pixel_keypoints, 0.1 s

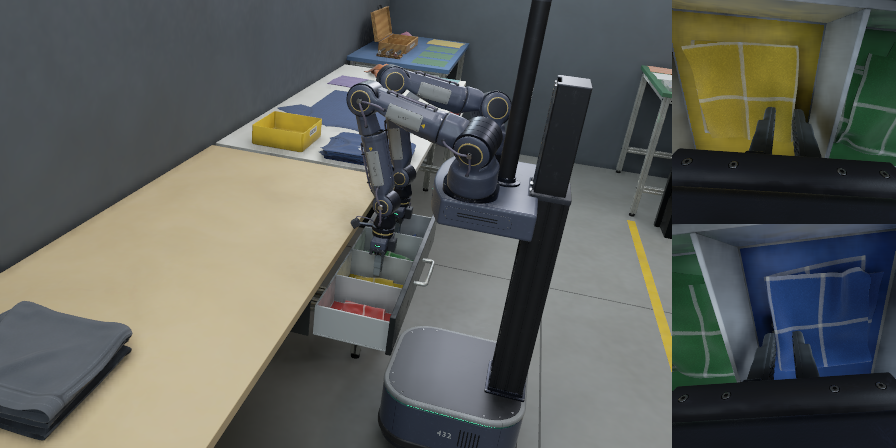R 206 40 2235, -8 90 43, 30 -39 87, 18. L 130 141 2005, -9 91 41, 29 -37 88, 18. Base. Camera 1633, 8 -90 -42

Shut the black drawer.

R563462498557513496560506500 L545508495543555498539565494 B500500500
